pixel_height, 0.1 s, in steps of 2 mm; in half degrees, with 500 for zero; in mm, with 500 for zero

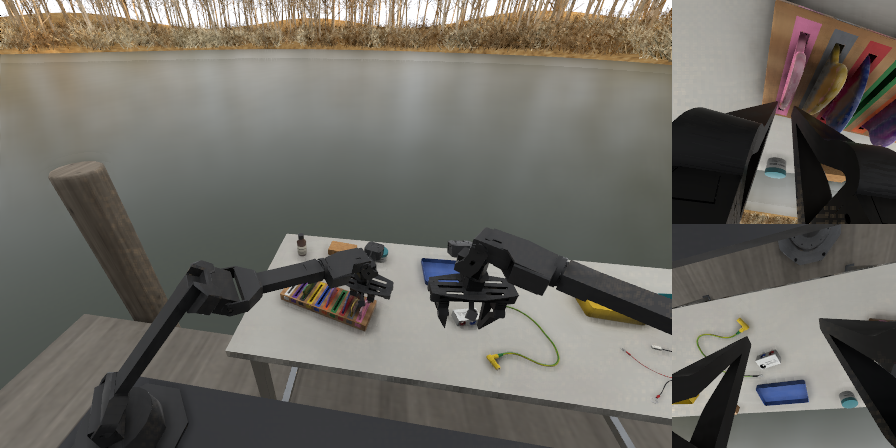R 257 486 376, 6 100 2, -99 5 9, 66. L 87 627 565, 15 95 28, -90 2 43, 15. Camera 1526, 0 55 84, 100 0 0

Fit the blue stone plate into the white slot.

R461321520500500500500 L363293463497501502505
